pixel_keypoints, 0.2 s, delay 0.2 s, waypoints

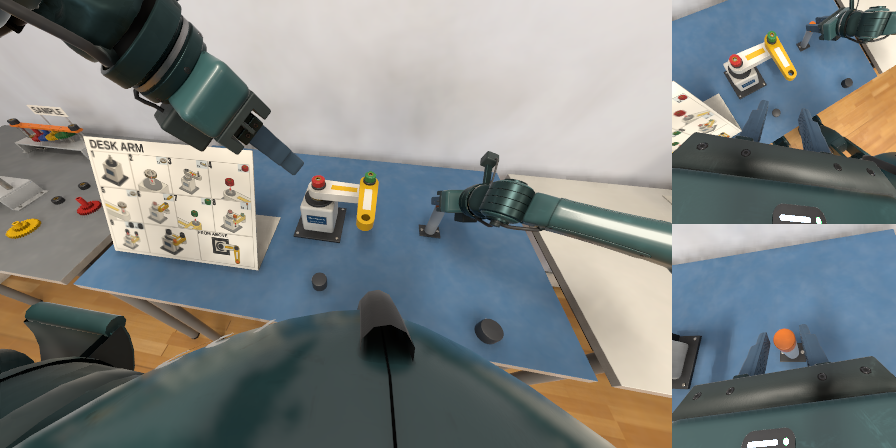R 283 -60 581, 0 -11 99, 100 0 0, 42. L -69 -87 276, 45 27 85, 62 59 -52, 43. Base. Head 9 49. Camera 531, 0 -65 -76

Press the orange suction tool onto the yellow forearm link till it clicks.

R634467508594466506620466506 L344269500 B500499500
